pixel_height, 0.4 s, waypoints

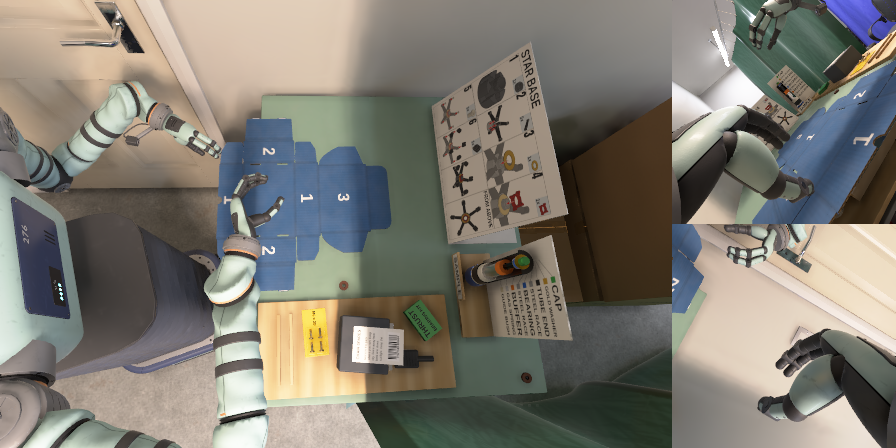R -83 663 252, 67 26 70, -67 -20 72, 36, tips 13 15 104, 18 64 106, 4 64 105. L -265 843 419, 53 82 -23, -75 57 32, 49, tips 13 -8 105, 18 -71 105, 4 -70 106. Base. Camera 930, 6 96 27, 100 -7 0

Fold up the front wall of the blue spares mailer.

R273196244520534613501t500501500i500500500m500501500 L207152087500500500501t500500500i500500500m500500500 B500500500
